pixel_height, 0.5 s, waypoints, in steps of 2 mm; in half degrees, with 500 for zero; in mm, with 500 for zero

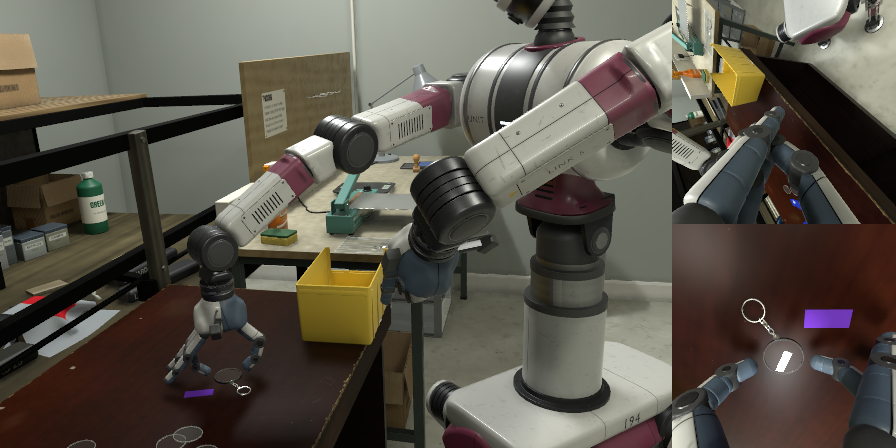R -230 555 1011, 0 100 1, -99 0 -17, 56, tips 0 -38 134, 23 101 131, 0 36 136, -23 100 132. L 78 339 793, -16 74 65, 18 67 -72, 0, tips 0 -26 136, 23 -9 156, 0 -33 156, -23 -9 156. Camera 1292, -2 28 96, 100 6 0

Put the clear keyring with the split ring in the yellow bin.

R227375362500500500491t500505494i500502498m500495495r500503497 L405296477t500495496i500499500m500514498r500500500
